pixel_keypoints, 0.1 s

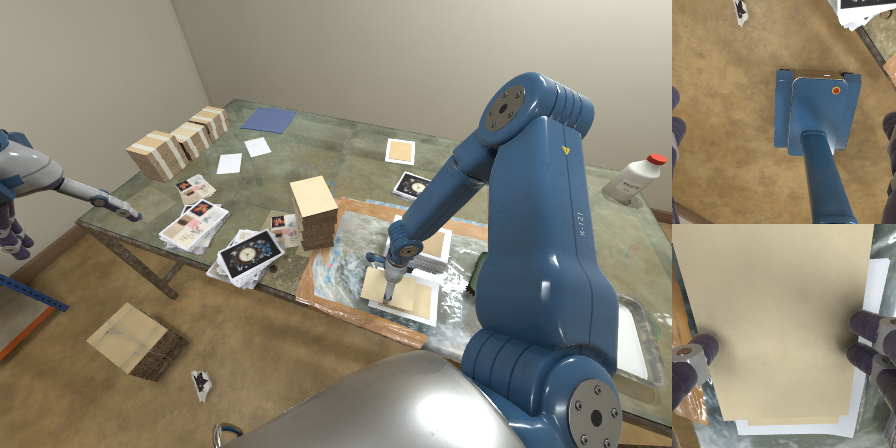R 161 184 772, 0 64 77, 29 -74 61, 84, tips 0 -52 145, 12 49 146, -12 50 146. L -408 9 402, -1 63 78, 90 -33 28, 126, tips 0 75 145, 12 -74 147, -12 -74 147. Camera 768, 1 -63 -78

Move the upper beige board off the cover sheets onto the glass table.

R542554506534604511539566499t500526497i500479499m500479499 L167417498295485498186531498
